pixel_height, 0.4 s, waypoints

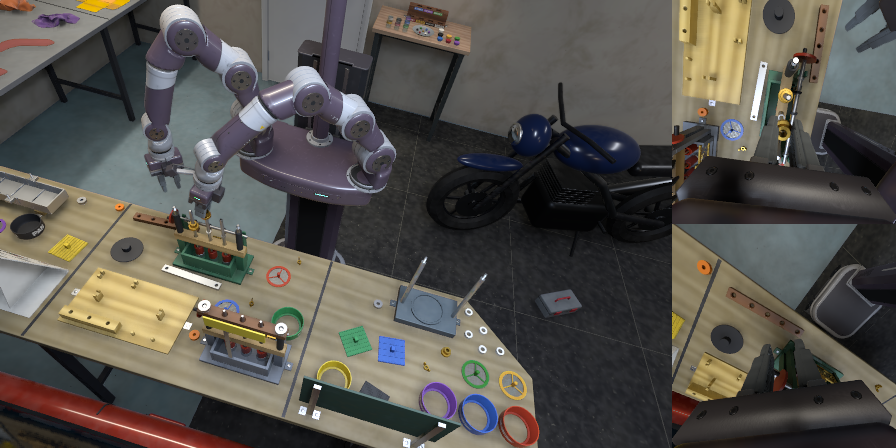R -400 933 877, 0 100 -1, 85 1 52, 30. L -263 869 733, -22 97 6, 25 -1 97, 20. Base. Camera 1132, 10 77 64, 99 -13 0

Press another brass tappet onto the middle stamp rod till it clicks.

R170184199500500500500 L204217224500500500480 B500500500
